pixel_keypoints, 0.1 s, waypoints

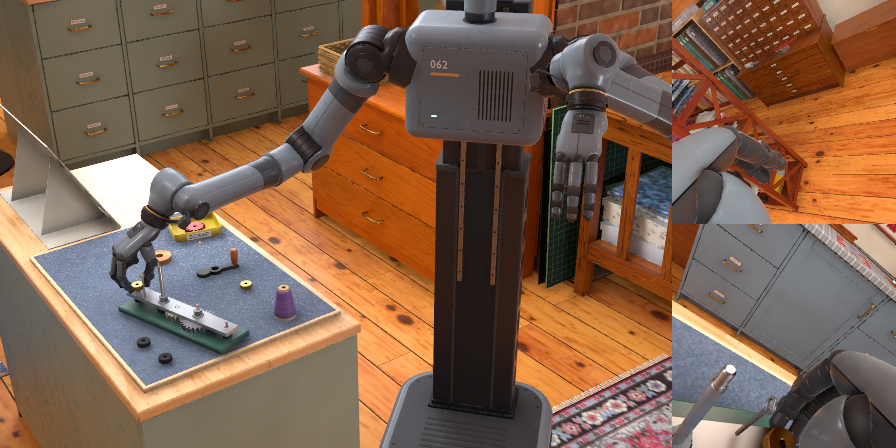R -426 127 2034, 4 89 45, -90 23 -36, 19, tips 16 30 123, 25 66 125, 6 65 124, -13 41 60. L 372 -46 1516, 4 89 45, 28 -44 85, 96, tips 17 13 122, 29 -106 123, 6 -107 125, -18 -107 121. Base. Camera 1094, -3 -89 -45

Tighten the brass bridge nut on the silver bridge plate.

R295513500308585497297588503t502511497i500495499m500496499r500501498 L735351500731434500726479499 B500500500
